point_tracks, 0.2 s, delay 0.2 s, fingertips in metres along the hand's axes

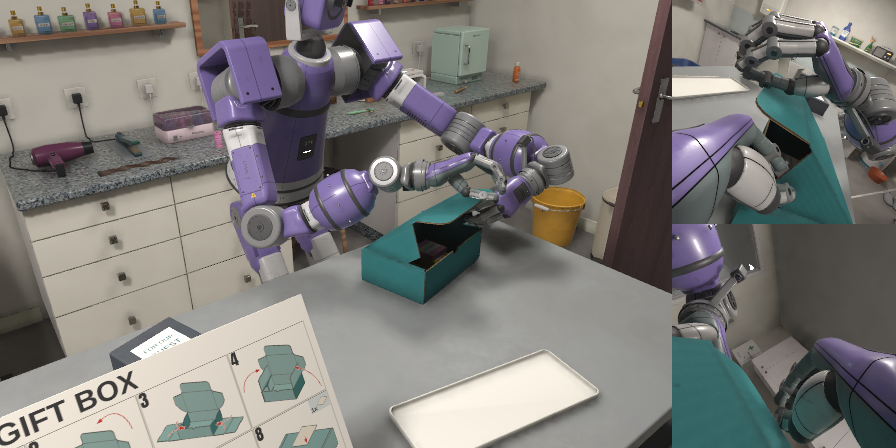R 318 -59 1079, 73 64 -24, 60 -77 -21, 2, tips 14 43 121, 21 59 124, 4 61 124, -12 64 122. L 293 -28 1210, -79 37 49, 33 -42 85, 0, tips 14 -40 124, 21 -52 125, 3 -54 126, -12 -44 120. Base. Camera 1467, -3 -90 -44
0: (447.6, 156.6, 1.108)
1: (490.9, 197.7, 1.082)
2: (498.3, 189.0, 1.077)
3 thumb: (0.014, 0.043, 0.121)
4 index: (0.021, 0.059, 0.124)
5 middle: (0.004, 0.061, 0.124)
6 ring: (-0.012, 0.064, 0.122)
10: (517.6, 188.9, 1.151)
11: (466.8, 208.6, 1.219)
12: (465.7, 212.2, 1.202)
13 thumb: (0.014, -0.040, 0.124)
14 index: (0.021, -0.052, 0.125)
15 middle: (0.003, -0.054, 0.126)
16 ring: (-0.012, -0.044, 0.120)
base: (0.000, 0.000, 0.000)

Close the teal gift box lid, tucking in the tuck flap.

0: (447.1, 154.3, 1.107)
1: (486.2, 200.4, 1.083)
2: (502.1, 181.9, 1.073)
3 thumb: (0.016, 0.021, 0.126)
4 index: (0.021, 0.063, 0.125)
5 middle: (0.004, 0.063, 0.125)
10: (518.2, 188.1, 1.150)
11: (467.3, 208.2, 1.217)
12: (466.3, 211.8, 1.200)
13 thumb: (0.027, -0.065, 0.113)
14 index: (0.020, -0.039, 0.120)
15 middle: (0.005, -0.038, 0.115)
16 ring: (-0.012, -0.045, 0.120)
